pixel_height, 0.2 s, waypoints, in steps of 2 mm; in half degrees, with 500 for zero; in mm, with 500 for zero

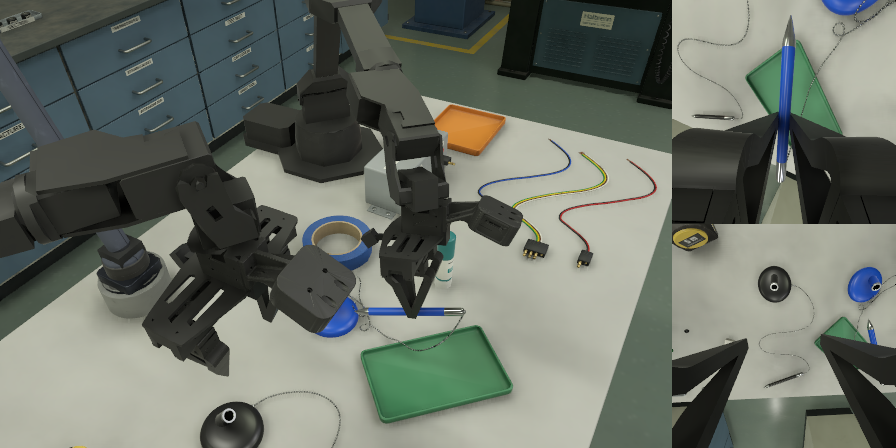R -108 403 318, 1 100 4, 51 -4 86, 66. L 63 501 433, 1 95 -31, 36 28 89, 9. Camera 1428, -4 64 76, 100 6 0

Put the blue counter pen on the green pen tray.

R247338513500500501500 L424315457507488511491
